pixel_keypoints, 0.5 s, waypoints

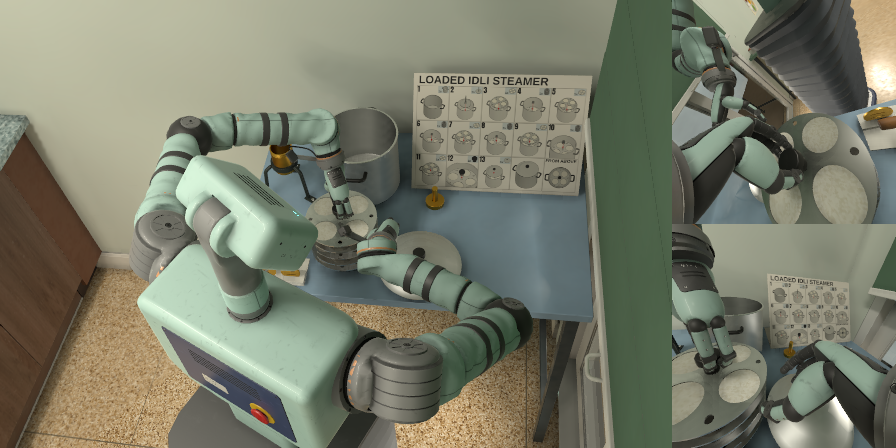R 86 24 1570, -32 15 94, 72 -60 34, 29, tips 13 11 104, 13 68 106, 5 37 62. L 6 -36 1620, 5 53 85, -42 -76 50, 26, tips 13 -20 104, 19 -59 105, 3 -58 105. Base. Camera 1412, -12 -61 -78

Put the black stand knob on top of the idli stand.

R558502500t500500500i500500500m500500500 L492431502506468498498482505t502477492i498516495m501508498 B500500500
